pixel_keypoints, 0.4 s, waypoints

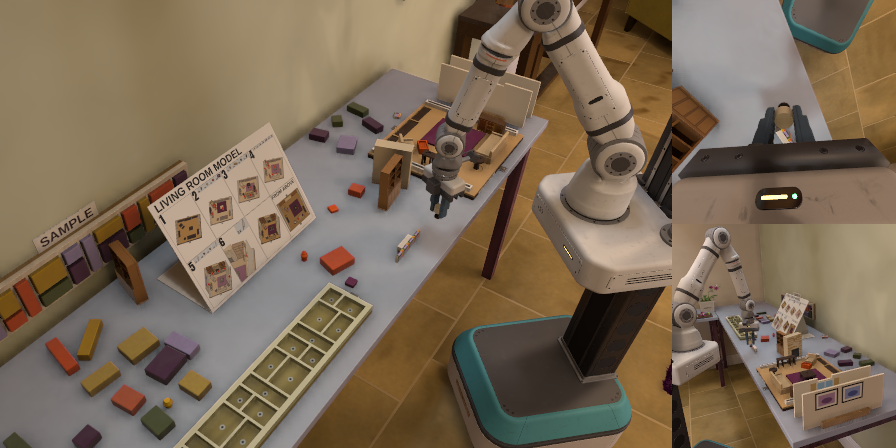R 273 -38 1561, -1 74 67, 56 56 -61, 23. Base. Camera 1102, 1 -73 -68

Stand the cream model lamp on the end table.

R627380555618427552622438553
